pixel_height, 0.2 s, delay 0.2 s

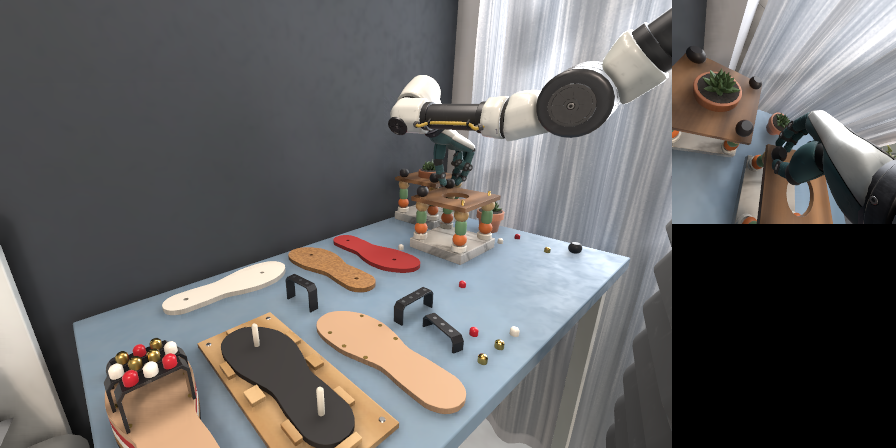R 272 198 857, 0 100 0, 94 0 34, 18, tips 15 30 124, 23 63 125, 6 62 124, -10 43 56, -22 42 51. Base. Camera 346, -1 33 94, 100 4 0

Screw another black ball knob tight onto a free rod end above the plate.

R449179147500493500501t500499500i500501500m500501500r500500499l500500500 B500500500
